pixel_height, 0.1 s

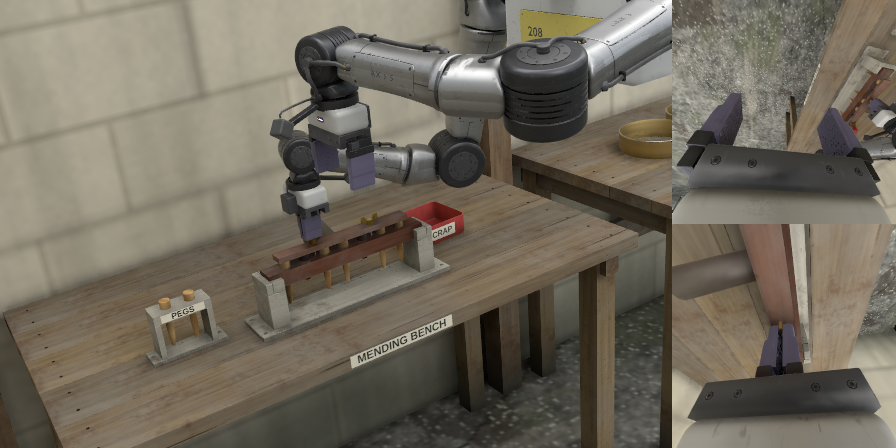R -138 686 1572, 1 100 0, 50 0 -87, 3. L -42 425 1187, 0 100 0, -50 0 87, 94. Base. Camera 862, -5 39 92, 99 13 0

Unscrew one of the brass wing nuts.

R310231176499450500497 L343170437
